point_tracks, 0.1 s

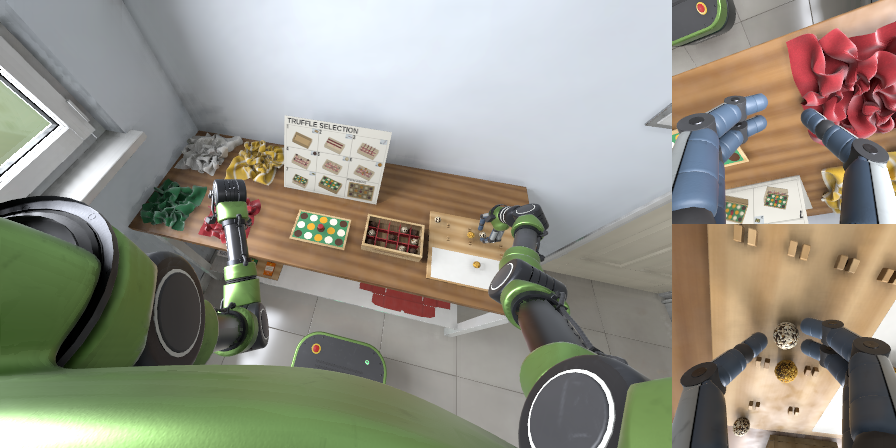R 579 36 985, 0 50 87, 9 86 -49, 31, tips 0 -25 146, 12 24 147, -12 23 147. L -340 -10 887, 0 49 87, -81 -51 29, 32, tips 0 25 145, 12 -24 146, -12 -24 147. Base. Camera 1709, 0 -49 -87
0: (500.0, 216.3, 0.881)
1: (480.1, 226.5, 0.998)
2: (485.1, 238.0, 0.973)
3: (0.000, -0.025, 0.146)
4: (0.012, 0.024, 0.147)
5: (-0.012, 0.023, 0.147)
10: (225.7, 200.9, 0.782)
11: (233.5, 216.5, 0.894)
12: (243.7, 224.0, 0.879)
13: (0.000, 0.025, 0.145)
14: (0.012, -0.024, 0.146)
15: (-0.012, -0.024, 0.147)
base: (0.000, 0.000, 0.000)

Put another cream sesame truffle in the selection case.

0: (499.9, 216.4, 0.881)
1: (480.4, 227.3, 0.997)
2: (484.7, 237.3, 0.974)
3: (0.000, -0.020, 0.146)
4: (0.012, 0.020, 0.147)
5: (-0.012, 0.018, 0.147)
10: (225.5, 201.0, 0.782)
11: (233.4, 216.6, 0.894)
12: (243.6, 224.1, 0.879)
14: (0.012, -0.023, 0.146)
